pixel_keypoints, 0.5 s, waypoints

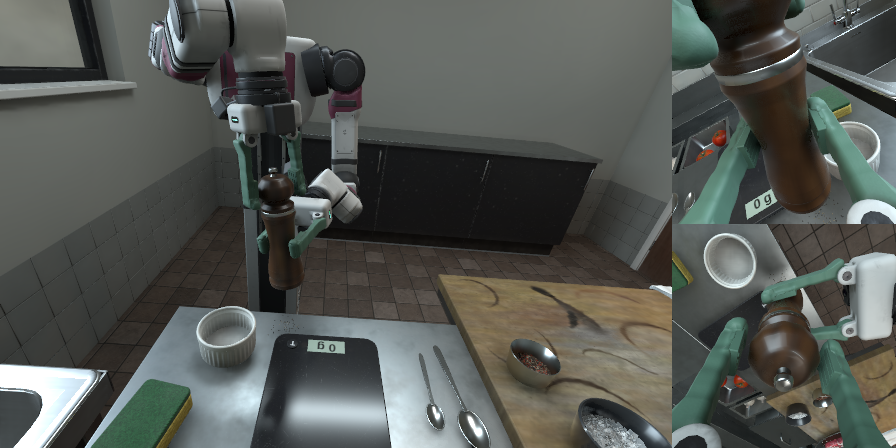R -89 -48 456, 4 91 42, 74 -31 60, 63. L -86 31 488, -32 50 -80, -95 -10 31, 39. Camera 422, 8 -89 -44

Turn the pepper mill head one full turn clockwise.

R424287473405436464463415485 L474474501439526488450527513
